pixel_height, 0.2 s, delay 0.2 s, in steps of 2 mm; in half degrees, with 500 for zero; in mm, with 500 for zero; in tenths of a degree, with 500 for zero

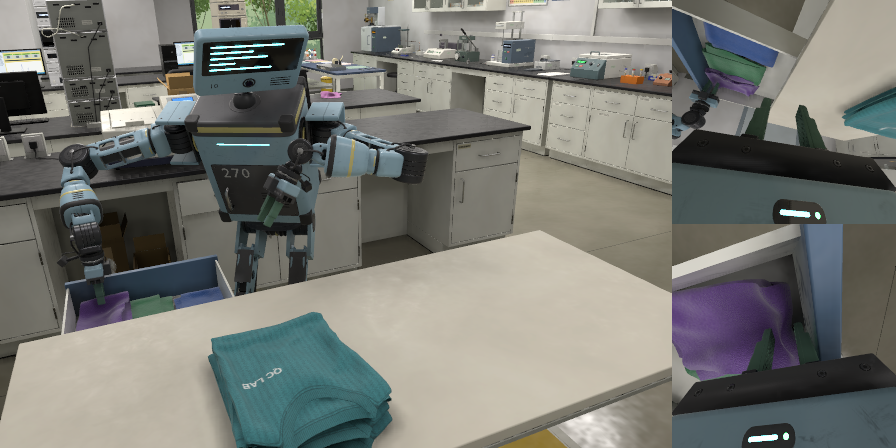R -747 798 1431, 1 100 -1, -36 2 93, 29. L -209 524 1352, -49 82 -28, 51 1 -86, 36. Base. Camera 1516, -1 37 93, 100 3 0

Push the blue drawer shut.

R099283382 L264219496 B500500500
